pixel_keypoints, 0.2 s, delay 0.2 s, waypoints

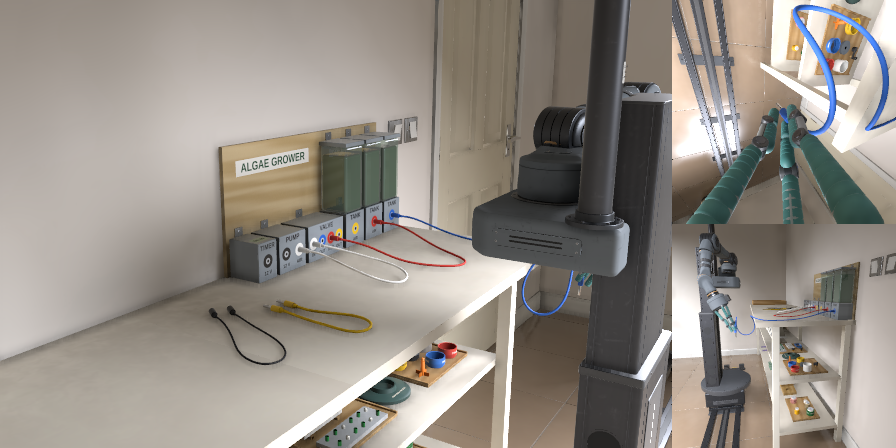R 669 145 1897, -32 77 55, -93 -17 -32, 16. Base. Camera 1414, -1 -97 -24

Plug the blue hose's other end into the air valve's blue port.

R762465485741520482734516487 B500499500
